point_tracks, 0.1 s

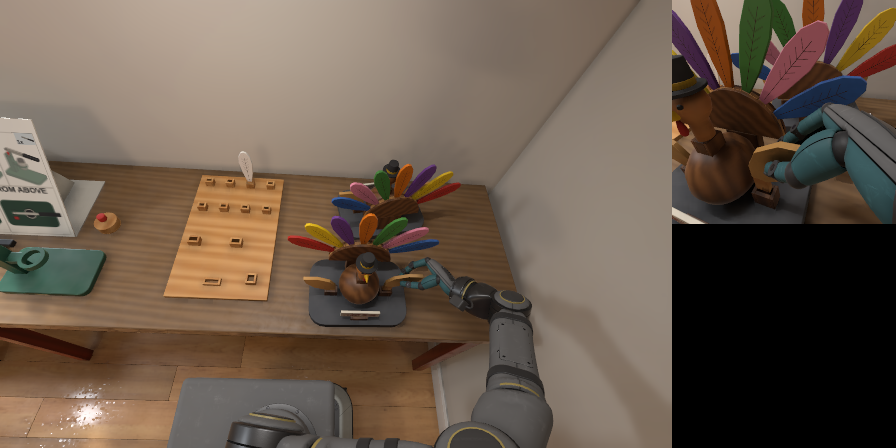R 153 123 707, -80 32 50, 0 -85 53, 4, tips 13 29 104, 17 46 105, 3 46 105. Base. Camera 770, 6 -53 -85
0: (456.0, 264.5, 0.647)
1: (403.6, 282.7, 0.701)
2: (402.4, 272.8, 0.713)
3: (0.013, 0.029, 0.104)
4: (0.017, 0.046, 0.105)
5: (0.003, 0.046, 0.105)
base: (0.000, 0.000, 0.000)

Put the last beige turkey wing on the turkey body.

0: (454.7, 265.7, 0.652)
1: (402.6, 282.9, 0.707)
2: (401.6, 274.6, 0.717)
3: (0.013, 0.038, 0.102)
4: (0.017, 0.040, 0.102)
5: (0.003, 0.043, 0.103)
